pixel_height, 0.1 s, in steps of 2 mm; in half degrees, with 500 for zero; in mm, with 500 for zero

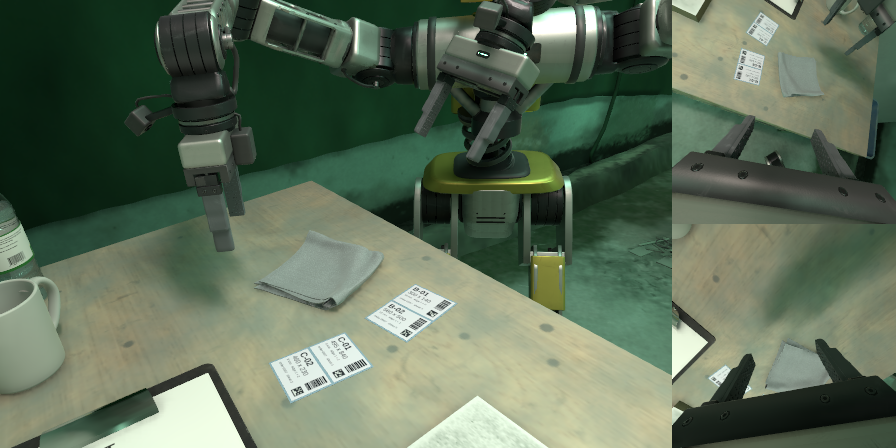R -157 258 542, 0 100 0, -3 0 100, 84. L 128 204 623, -53 82 -21, -61 -20 76, 78. Camera 1255, -4 45 89, 100 10 0

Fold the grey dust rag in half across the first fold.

R227202512500500500505 L448138526
